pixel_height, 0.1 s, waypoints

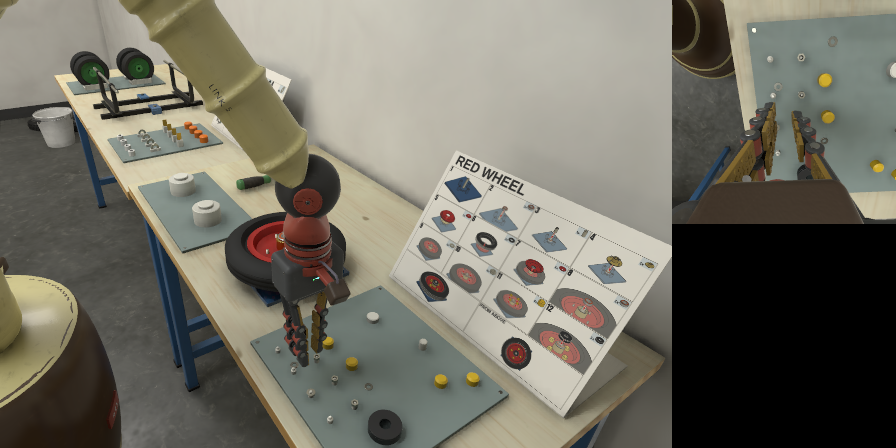R -30 539 527, -1 100 1, 83 0 55, 20. Base. Camera 612, 1 52 86, 100 -3 0

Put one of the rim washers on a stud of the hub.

R311376043498500498500 B500500500
